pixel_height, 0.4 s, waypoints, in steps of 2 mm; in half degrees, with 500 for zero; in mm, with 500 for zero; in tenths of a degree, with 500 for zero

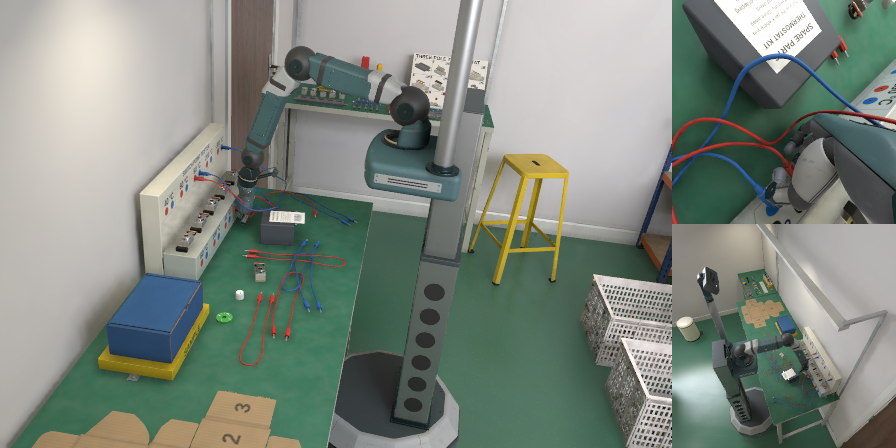R -236 994 1909, -16 74 65, -10 64 -76, 13, tips 17 27 106, 17 67 108, 6 43 74. Base. Camera 1824, 4 47 88, 100 -8 0

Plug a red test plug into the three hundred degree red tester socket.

R252170484500510500499t500500500i499500500m500500500 B500500500
